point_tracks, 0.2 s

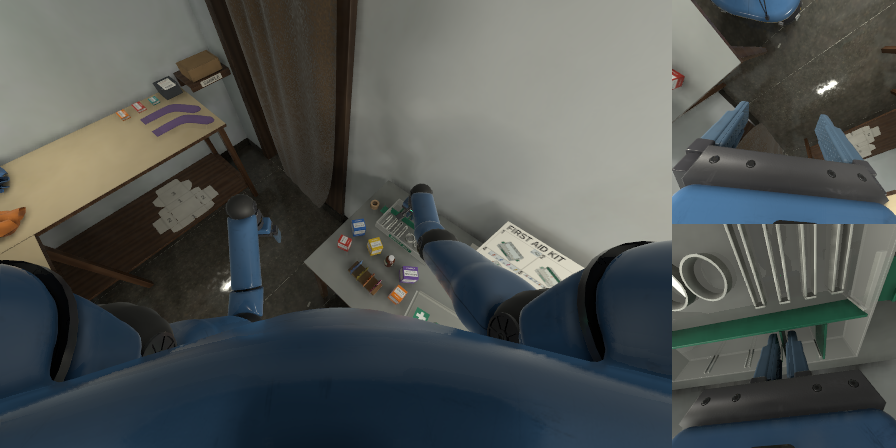R 348 -40 1039, 15 33 93, -72 -61 33, 13. L -259 53 812, -1 43 90, -100 2 -2, 94. Base. Camera 938, 0 -47 -88
0: (414.9, 204.0, 0.927)
1: (413.0, 216.6, 1.034)
2: (407.1, 212.4, 1.045)
10: (252.8, 223.2, 0.703)
11: (247.6, 237.9, 0.810)
12: (279.3, 237.1, 0.813)
base: (0.000, 0.000, 0.000)

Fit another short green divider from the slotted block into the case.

0: (415.4, 203.1, 0.922)
1: (413.5, 215.9, 1.028)
2: (407.5, 211.6, 1.039)
10: (252.8, 223.2, 0.703)
11: (247.6, 238.0, 0.810)
12: (279.2, 237.1, 0.813)
